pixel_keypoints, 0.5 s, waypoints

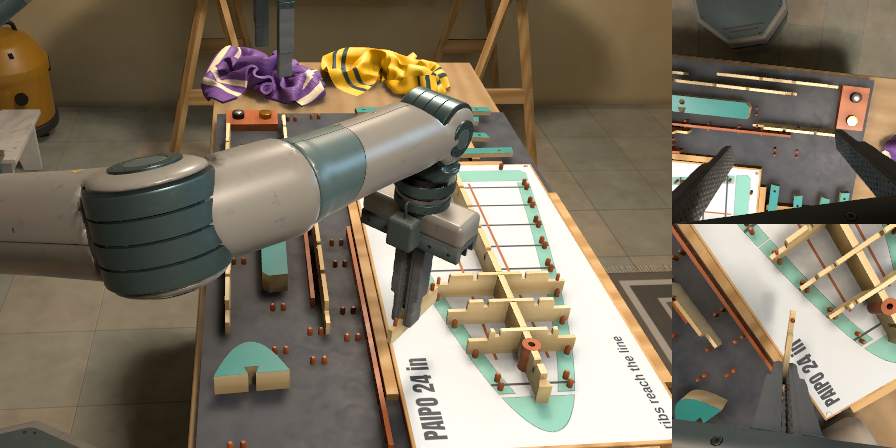R 87 110 964, -6 82 56, 80 37 -47, 5. L -110 -297 1347, -4 83 56, -34 -54 77, 128. Base. Camera 1620, 4 -83 -56

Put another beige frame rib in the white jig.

R680537483659646486666663482 L436146500425223500449270500
